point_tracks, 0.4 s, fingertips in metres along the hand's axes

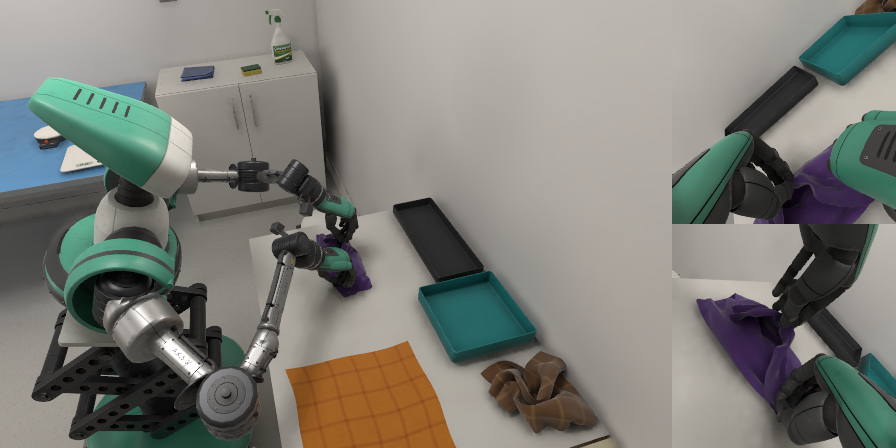R -4 143 1078, 8 76 64, 81 -43 41, 0, tips 16 50 118, 20 58 124, 4 59 123, -12 61 122, -28 62 109. L 17 36 1111, 6 78 62, -99 14 -8, 0, tips 14 -44 122, 20 -56 126, 5 -53 124, -12 -50 122, -28 -51 109. Base. Camera 802, -5 -78 -63
0: (329.3, 245.1, 1.001)
1: (330.2, 281.8, 1.074)
2: (336.6, 278.0, 1.082)
3 thumb: (0.016, 0.050, 0.118)
4 index: (0.020, 0.058, 0.124)
5 middle: (0.004, 0.059, 0.123)
6 ring: (-0.012, 0.061, 0.122)
7 little: (-0.028, 0.062, 0.109)
10: (338.9, 199.3, 1.036)
11: (337.7, 237.6, 1.110)
12: (345.3, 236.5, 1.111)
13 thumb: (0.014, -0.044, 0.122)
14 index: (0.020, -0.056, 0.126)
15 middle: (0.005, -0.053, 0.124)
16 ring: (-0.012, -0.050, 0.122)
17 little: (-0.028, -0.051, 0.109)
base: (0.000, 0.000, 0.000)

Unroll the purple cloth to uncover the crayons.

0: (328.4, 245.5, 1.000)
1: (329.4, 282.3, 1.073)
2: (335.8, 278.4, 1.081)
3 thumb: (0.018, 0.060, 0.114)
4 index: (0.020, 0.047, 0.120)
5 middle: (0.004, 0.056, 0.122)
6 ring: (-0.012, 0.056, 0.122)
7 little: (-0.028, 0.059, 0.109)
13 thumb: (0.018, -0.065, 0.112)
14 index: (0.020, -0.039, 0.119)
15 middle: (0.005, -0.049, 0.123)
17 little: (-0.027, -0.052, 0.109)
